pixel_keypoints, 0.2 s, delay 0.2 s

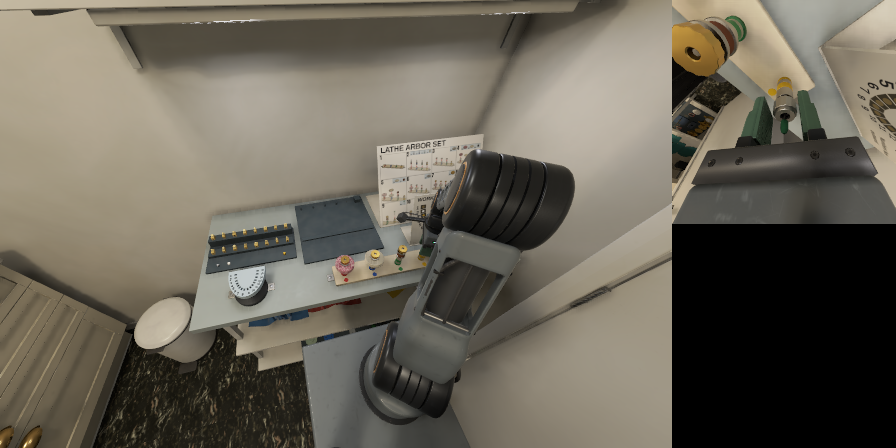R 290 74 719, 0 66 75, 26 -72 64, 34. Base. Camera 664, 0 -67 -75

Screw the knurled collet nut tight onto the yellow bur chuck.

R601496499596541503582524496 B500500500
